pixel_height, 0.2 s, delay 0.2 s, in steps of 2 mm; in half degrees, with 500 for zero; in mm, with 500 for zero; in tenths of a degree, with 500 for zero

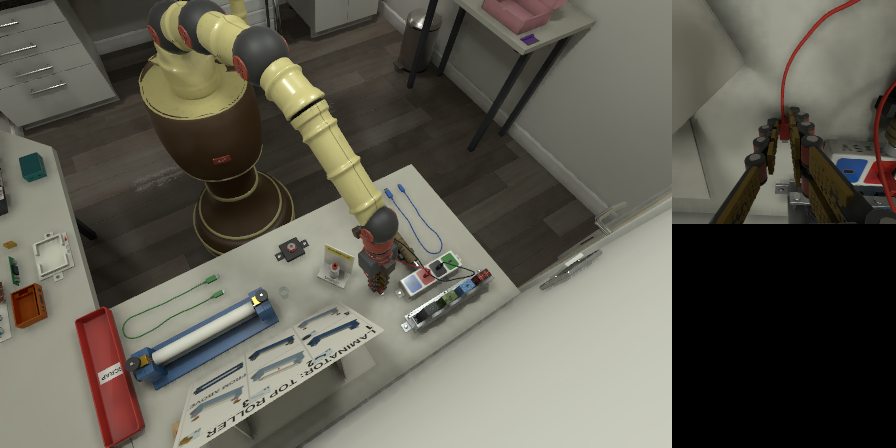R 154 914 305, 12 98 -15, 79 0 62, 12. Base. Camera 1757, 4 88 48, 100 -4 0

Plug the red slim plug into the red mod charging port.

R376280428500499501495 B500500500
